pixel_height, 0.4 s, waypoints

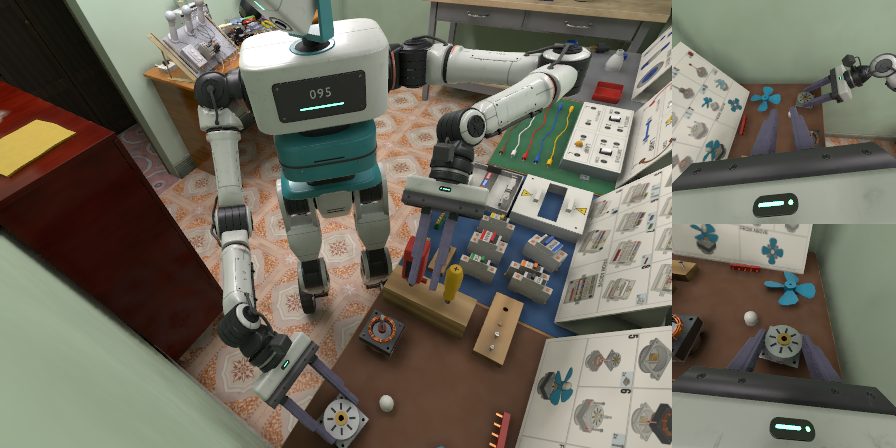R -65 724 149, 65 60 -46, -58 0 -81, 67. L 97 503 304, -30 61 -73, -92 0 38, 23. Base. Camera 759, -7 75 66, 100 10 0

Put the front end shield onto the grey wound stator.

R348380105500494500490 L422279257 B500500500
